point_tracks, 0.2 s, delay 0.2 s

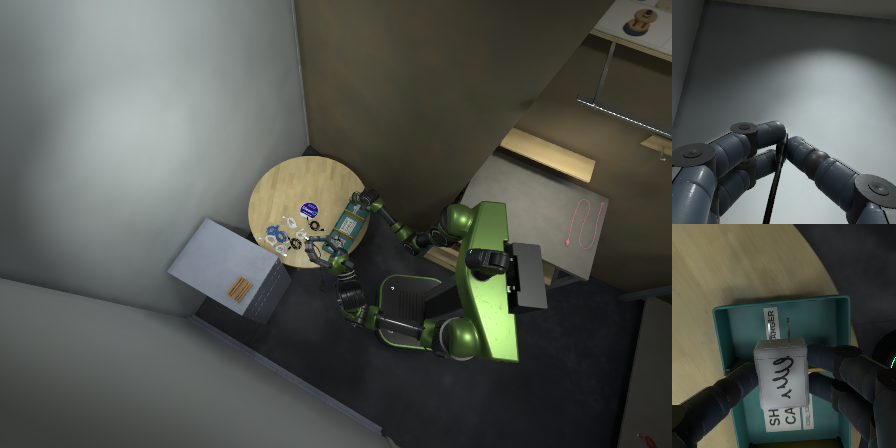R 136 -115 2033, 3 28 96, 87 46 -17, 29, tips 0 -24 145, 12 22 146, -12 21 146. L -74 57 1018, -72 -57 -40, 47 -82 32, 0, tips 0 8 145, 12 -8 146, -12 -8 146. Base. Camera 1984, 1 -36 -93
0: (357.8, 197.4, 1.918)
1: (353.7, 202.6, 2.037)
2: (360.6, 206.1, 2.029)
3: (0.000, -0.024, 0.145)
4: (0.012, 0.022, 0.146)
5: (-0.012, 0.021, 0.146)
10: (338.6, 261.8, 1.066)
11: (312.5, 238.7, 1.021)
12: (309.3, 244.2, 1.015)
13: (0.000, 0.008, 0.145)
14: (0.012, -0.008, 0.146)
15: (-0.012, -0.008, 0.146)
base: (0.000, 0.000, 0.000)

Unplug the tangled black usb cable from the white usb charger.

0: (357.8, 199.3, 1.955)
1: (354.2, 205.8, 2.070)
2: (359.0, 208.2, 2.065)
3: (0.000, 0.001, 0.135)
4: (0.012, 0.002, 0.139)
5: (-0.012, 0.000, 0.138)
10: (338.6, 261.8, 1.066)
11: (312.5, 238.7, 1.021)
12: (309.3, 244.2, 1.014)
13: (0.000, -0.006, 0.139)
14: (0.012, 0.005, 0.140)
15: (-0.012, 0.008, 0.138)
